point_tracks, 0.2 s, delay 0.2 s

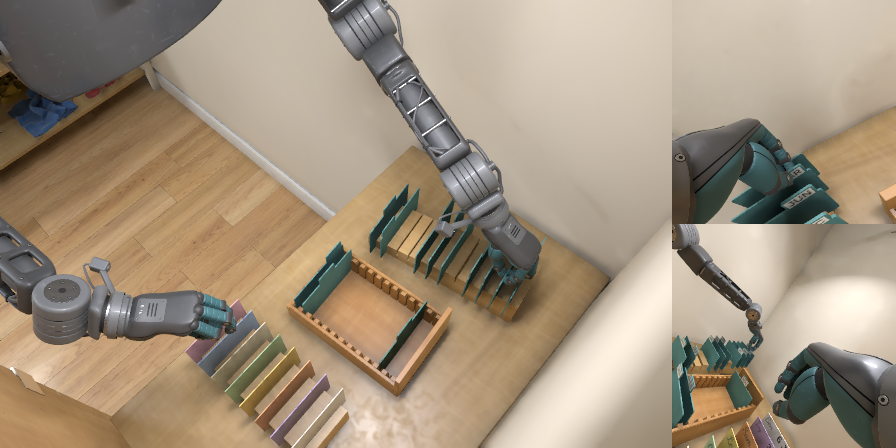R -178 155 811, 56 42 71, 83 -29 -47, 10, tips 15 34 124, 24 59 125, 6 59 126, -10 40 66. L 313 91 964, 11 54 84, -81 -44 39, 0, tips 15 -41 124, 23 -54 125, 7 -54 125, -10 -40 64. Base. Camera 1063, -7 -51 -86
0: (158.2, 298.3, 0.726)
1: (213.2, 325.3, 0.818)
2: (227.1, 321.4, 0.804)
3: (0.015, 0.034, 0.124)
4: (0.024, 0.059, 0.125)
5: (0.006, 0.059, 0.126)
6: (-0.010, 0.040, 0.066)
10: (516.8, 239.3, 0.864)
11: (500.2, 270.0, 0.968)
12: (510.4, 275.2, 0.960)
13: (0.015, -0.041, 0.124)
14: (0.023, -0.054, 0.125)
15: (0.007, -0.054, 0.125)
16: (-0.010, -0.040, 0.064)
base: (0.000, 0.000, 0.000)

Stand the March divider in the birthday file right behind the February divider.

3: (0.015, 0.035, 0.124)
5: (0.006, 0.058, 0.125)
6: (-0.010, 0.040, 0.067)
10: (522.8, 226.2, 0.827)
11: (504.9, 259.6, 0.932)
12: (515.5, 264.9, 0.924)
13: (0.016, -0.050, 0.121)
14: (0.023, -0.047, 0.123)
15: (0.006, -0.050, 0.123)
16: (-0.010, -0.040, 0.060)
